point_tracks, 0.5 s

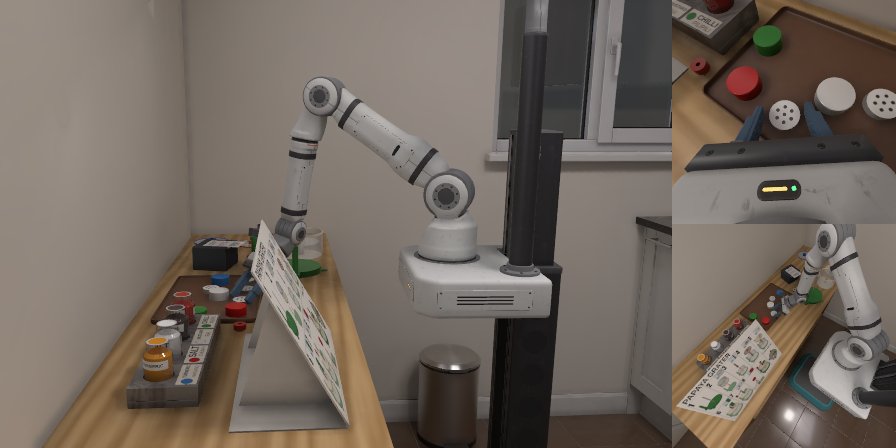R -244 186 1581, -54 76 -37, -68 -14 72, 57. Base. Camera 513, 1 -98 -19
0: (268.0, 258.7, 1.625)
1: (249.8, 297.8, 1.553)
2: (232.9, 291.3, 1.608)
base: (0.000, 0.000, 0.000)

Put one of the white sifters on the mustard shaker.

0: (268.1, 259.1, 1.626)
1: (245.3, 296.5, 1.568)
2: (237.2, 293.3, 1.595)
